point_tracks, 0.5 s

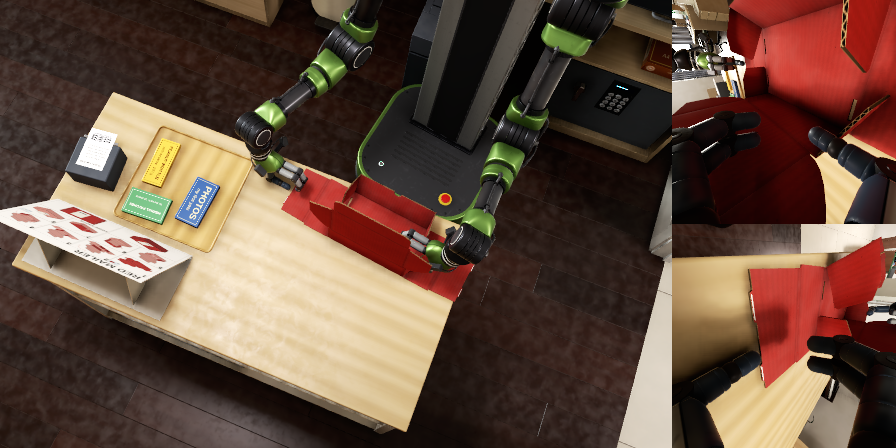R -111 -99 1882, 63 62 47, 61 -1 -79, 45, tips 0 -32 130, 12 30 130, -12 30 130. L 175 67 1756, -75 -11 65, 46 63 63, 47, tips 0 33 130, 12 -30 130, -12 -30 130. Base. Camera 2548, 1 -32 -95
0: (265.9, 158.7, 1.825)
1: (288.5, 188.0, 1.908)
2: (301.7, 186.7, 1.856)
3: (0.000, -0.032, 0.130)
4: (0.012, 0.030, 0.130)
5: (-0.012, 0.030, 0.130)
10: (441.8, 255.2, 1.677)
11: (407.4, 256.5, 1.777)
12: (397.3, 240.9, 1.735)
13: (0.000, 0.033, 0.130)
14: (0.012, -0.030, 0.130)
15: (-0.012, -0.030, 0.130)
base: (0.000, 0.000, 0.000)

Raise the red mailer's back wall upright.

0: (265.8, 159.2, 1.826)
1: (288.4, 188.5, 1.908)
2: (301.6, 187.2, 1.857)
3: (0.000, -0.032, 0.129)
4: (0.012, 0.031, 0.131)
5: (-0.012, 0.031, 0.131)
10: (441.1, 257.3, 1.687)
11: (406.8, 258.5, 1.788)
12: (396.1, 241.0, 1.739)
13: (0.000, 0.042, 0.132)
14: (0.012, -0.031, 0.130)
15: (-0.012, -0.031, 0.130)
